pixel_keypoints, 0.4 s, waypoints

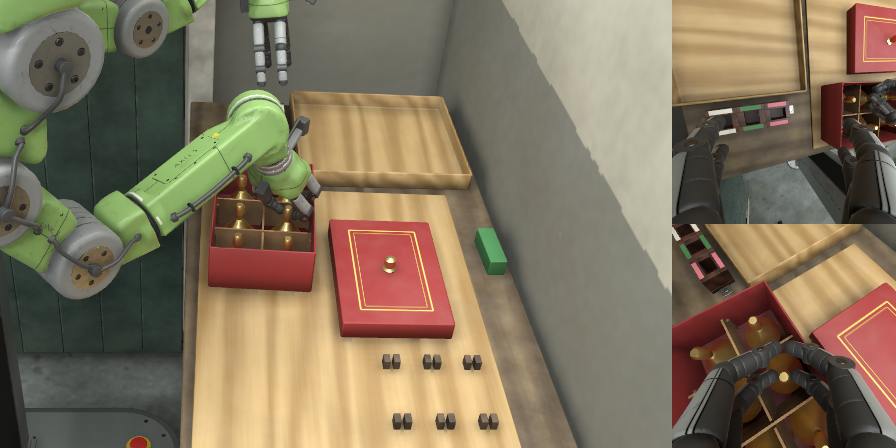R -70 -36 1505, 15 40 90, 88 36 -31, 3, tips 19 -10 146, 18 9 146, -18 15 146, -18 -15 147. L -109 -276 1656, 7 92 38, 0 38 -93, 126, tips 18 74 147, 18 -74 147, -18 -74 147, -18 74 147. Base. Camera 1762, 11 -79 -61

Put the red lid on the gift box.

R441412498446457500466469497t500492500i500508501m500503500r500498500 L432166500 B500500500
